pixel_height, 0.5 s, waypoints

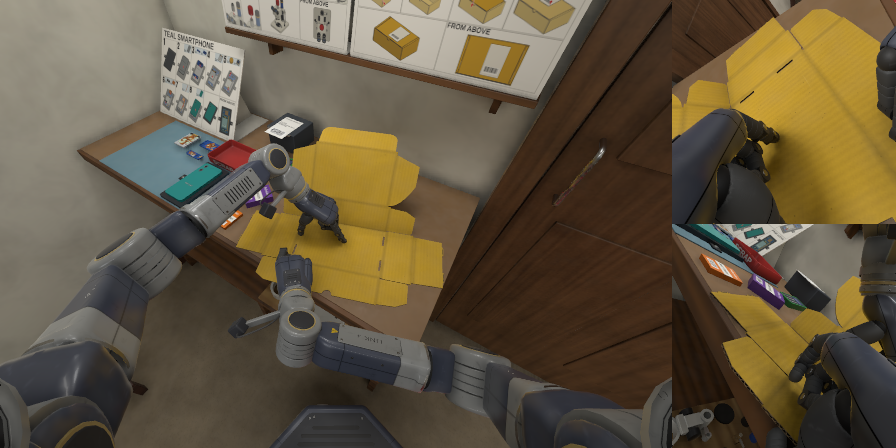R -111 591 330, -9 90 43, -17 -44 88, 29, tips 16 16 107, 16 77 107, 6 44 74, -10 40 66, -21 39 60. L -34 574 439, -1 100 1, -98 -1 21, 70, tips 15 11 123, 15 -105 124, 6 -43 74, -10 -40 66, -21 -39 59. Base. Head 0 50. Camera 587, 0 77 64, 100 0 0

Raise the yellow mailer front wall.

R289270012495503499499t500500500m500500500r500500500l501500500 L321239000499502500485t497495501i505496498m500500501r500499500l500500500 B500500500
